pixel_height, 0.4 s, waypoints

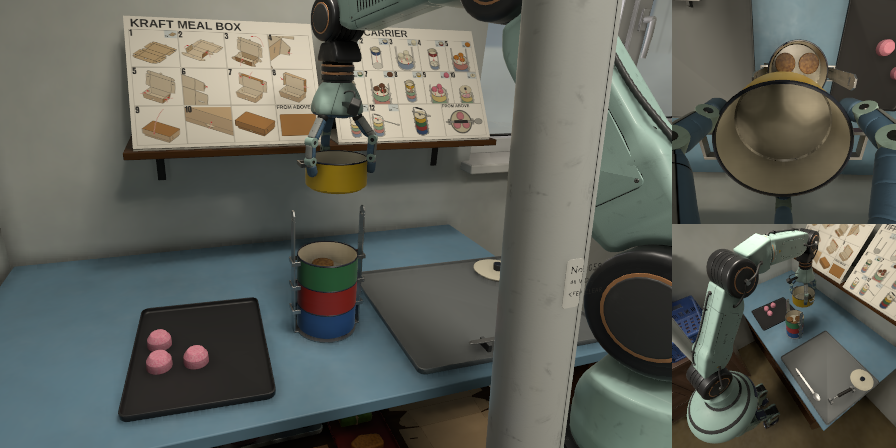R 6 213 858, 1 100 -1, -98 1 20, 113, tips 0 -66 148, 56 31 147, -56 31 147. Base. Camera 545, 1 37 93, 100 -3 0

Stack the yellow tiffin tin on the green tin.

R322163332499502501485t500514501i477488500m523488500 B500500500
